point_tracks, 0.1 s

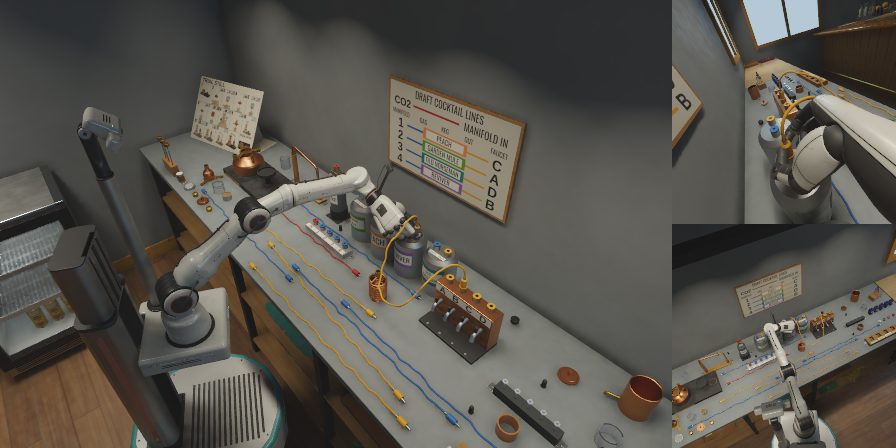R 302 27 1626, 80 48 36, 3 57 -82, 1, tips 27 51 152, 26 82 155, 9 64 89, -15 61 80, -31 59 72. Base. Camera 2029, -6 -79 -61
0: (394.2, 214.3, 1.583)
1: (418.9, 229.0, 1.635)
2: (419.9, 232.3, 1.618)
3: (0.027, 0.051, 0.152)
4: (0.026, 0.082, 0.155)
5: (0.009, 0.064, 0.089)
6: (-0.015, 0.061, 0.080)
7: (-0.031, 0.059, 0.072)
base: (0.000, 0.000, 0.000)

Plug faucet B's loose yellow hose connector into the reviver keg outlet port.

0: (393.6, 216.4, 1.589)
1: (418.0, 231.2, 1.641)
2: (419.1, 234.6, 1.624)
3: (0.029, 0.080, 0.136)
4: (0.032, 0.052, 0.136)
6: (-0.015, 0.062, 0.079)
7: (-0.030, 0.059, 0.073)
base: (0.000, 0.000, 0.001)
